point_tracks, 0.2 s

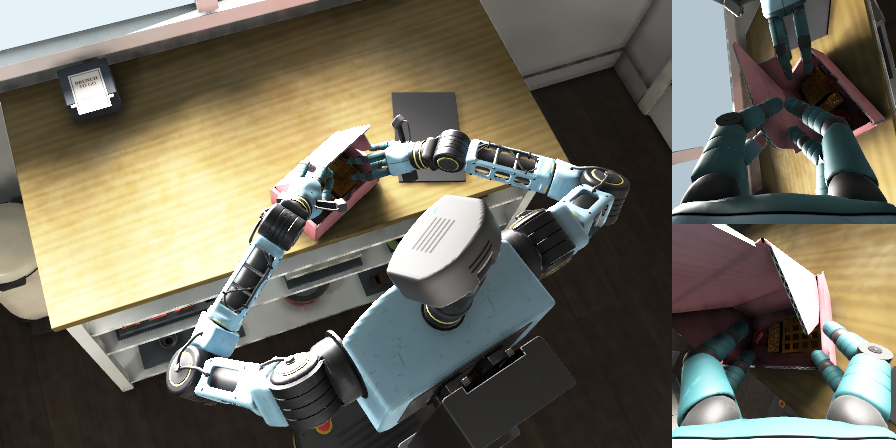R 63 -138 1708, -79 5 61, 55 -37 75, 76, tips 19 -44 131, 19 48 130, -19 40 131, -19 -43 132. L -32 -94 1572, 30 -45 84, 3 89 46, 0, tips 19 8 131, 19 -9 131, -19 -17 132, -19 12 131. Base. Camera 1600, 5 -42 -91
0: (409.2, 155.5, 1.635)
1: (351.9, 168.2, 1.672)
2: (374.4, 154.6, 1.743)
3: (0.019, -0.044, 0.131)
4: (0.019, 0.048, 0.130)
5: (-0.019, 0.040, 0.131)
6: (-0.019, -0.043, 0.132)
10: (299.6, 202.4, 1.471)
11: (319.5, 181.9, 1.577)
12: (319.0, 172.9, 1.567)
13: (0.019, 0.008, 0.131)
14: (0.019, -0.009, 0.131)
15: (-0.019, -0.017, 0.132)
16: (-0.019, 0.012, 0.131)
base: (0.000, 0.000, 0.000)

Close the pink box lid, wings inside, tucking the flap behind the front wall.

0: (421.5, 154.2, 1.620)
1: (363.8, 168.7, 1.656)
2: (384.8, 153.9, 1.728)
3: (0.019, -0.045, 0.131)
4: (0.019, 0.046, 0.131)
5: (-0.019, 0.064, 0.127)
6: (-0.019, -0.046, 0.131)
10: (299.8, 202.1, 1.471)
11: (319.6, 181.7, 1.577)
12: (319.2, 172.7, 1.568)
13: (0.019, 0.004, 0.131)
14: (0.019, -0.005, 0.131)
15: (-0.019, -0.016, 0.131)
16: (-0.019, 0.007, 0.131)
